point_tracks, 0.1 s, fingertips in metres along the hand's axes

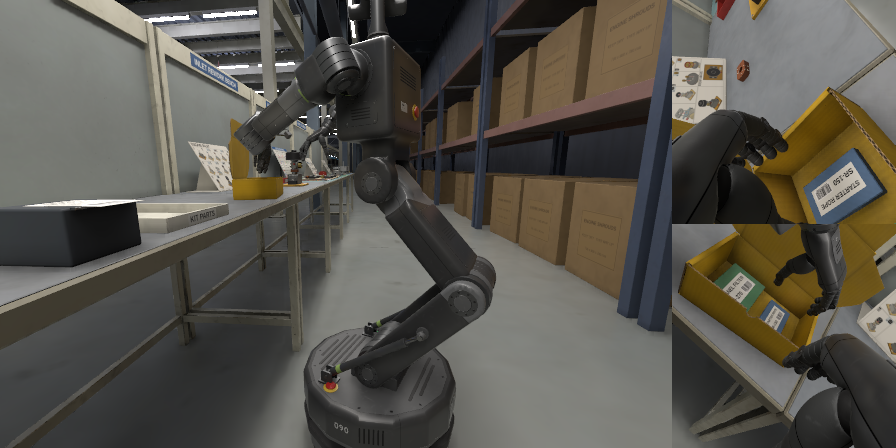R -91 -294 1354, 2 98 18, -100 3 -7, 96, tips 15 -10 124, 21 102 126, 4 104 125, -13 104 122, -27 102 103. L -324 -235 1330, -25 96 16, 6 18 -98, 72, tips 14 -3 125, 21 -90 126, 5 -90 125, -12 -91 121, -28 -91 108. Base. Camera 938, -2 -98 -18
0: (313.7, 129.1, 1.332)
1: (327.6, 156.8, 1.358)
2: (301.6, 157.3, 1.351)
3 thumb: (0.015, -0.010, 0.124)
4 index: (0.021, 0.102, 0.126)
5 middle: (0.004, 0.104, 0.125)
6 ring: (-0.013, 0.104, 0.122)
7 little: (-0.027, 0.102, 0.103)
10: (266.9, 142.0, 1.310)
11: (259.3, 169.5, 1.285)
12: (263.0, 169.3, 1.375)
13 thumb: (0.014, -0.003, 0.125)
14 index: (0.021, -0.090, 0.126)
15 middle: (0.005, -0.090, 0.125)
16 ring: (-0.012, -0.091, 0.121)
17 little: (-0.028, -0.091, 0.108)
base: (0.000, 0.000, 0.000)

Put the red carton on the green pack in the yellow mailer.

0: (313.7, 129.1, 1.332)
1: (327.5, 156.8, 1.358)
2: (301.6, 157.3, 1.351)
4 index: (0.021, 0.103, 0.125)
5 middle: (0.004, 0.103, 0.125)
7 little: (-0.028, 0.103, 0.103)
10: (266.6, 136.8, 1.306)
11: (259.0, 164.2, 1.280)
12: (262.8, 164.4, 1.371)
15 middle: (0.004, -0.090, 0.125)
17 little: (-0.027, -0.091, 0.108)
